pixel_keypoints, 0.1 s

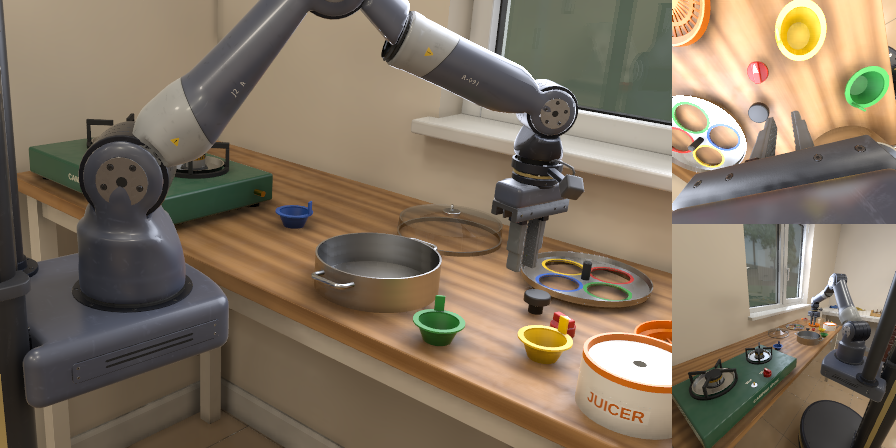R 270 53 1133, -6 94 33, -81 15 -57, 24. Base. Camera 1350, 5 -94 -33

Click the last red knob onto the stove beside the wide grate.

R729455481727571480705577483 B500500500
